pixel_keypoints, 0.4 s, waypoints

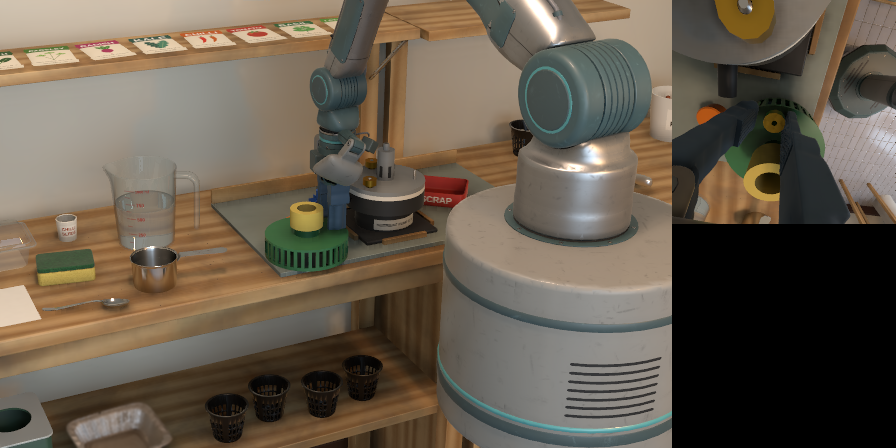R -1 -5 1990, -2 91 41, 34 39 -86, 33. Base. Camera 867, 2 -91 -41

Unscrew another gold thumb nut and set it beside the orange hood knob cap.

R505308481500398483507414481 B500500500
